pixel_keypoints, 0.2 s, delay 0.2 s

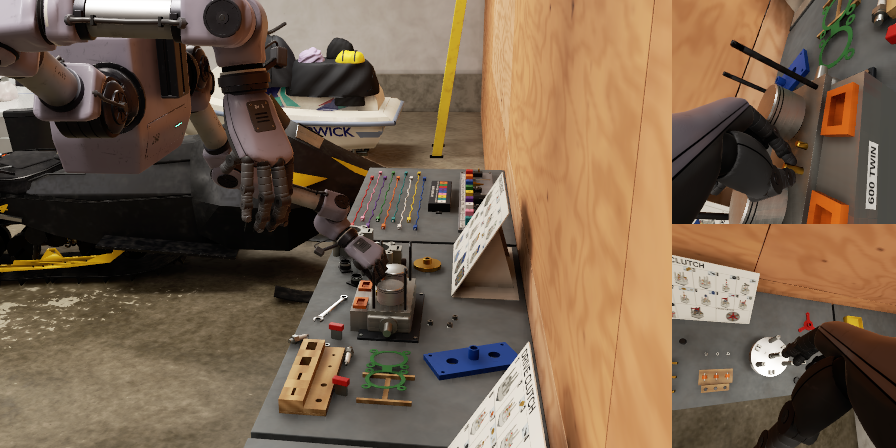R -113 -43 1032, -33 75 57, 63 63 -46, 96, tips 15 -12 123, 26 105 124, 5 106 125, -16 106 122, -40 102 103. L 117 165 2109, 44 79 43, -57 -12 81, 0, tips 13 -40 123, 21 -55 125, 5 -45 63, -12 -43 56, -28 -40 51. Base. Camera 1753, -2 -94 -33

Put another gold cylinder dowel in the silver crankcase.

R441342500t500500500 L522541501538591501542593501t506483494i499518492m500500501r500500500l500500500 B500500500
